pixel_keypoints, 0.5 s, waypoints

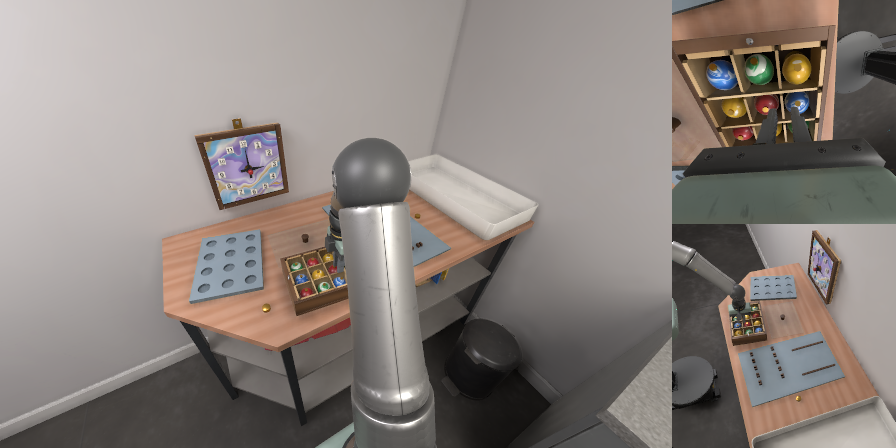R 8 131 820, -7 82 56, 37 54 -75, 19. Camera 703, 0 -78 -62

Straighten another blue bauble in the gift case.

R515522494503562484509576483
